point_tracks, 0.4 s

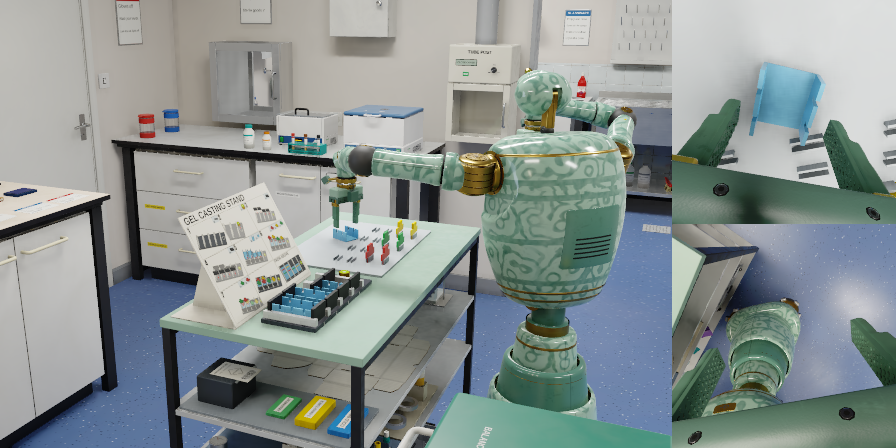R 672 -205 2535, 0 96 28, 92 -11 37, 110. L 33 -7 2461, 0 96 27, 76 -17 62, 73. Base. Camera 741, 0 -96 -28
0: (533.2, 128.4, 2.502)
1: (514.9, 164.7, 2.511)
2: (546.2, 161.8, 2.559)
10: (345.2, 185.7, 2.429)
11: (355.4, 218.4, 2.490)
12: (334.3, 223.3, 2.432)
base: (0.000, 0.000, 0.000)

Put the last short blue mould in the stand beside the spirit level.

0: (533.3, 128.4, 2.501)
1: (515.0, 164.7, 2.511)
2: (546.3, 161.8, 2.559)
10: (344.9, 188.2, 2.430)
11: (355.3, 220.6, 2.493)
12: (334.2, 225.8, 2.435)
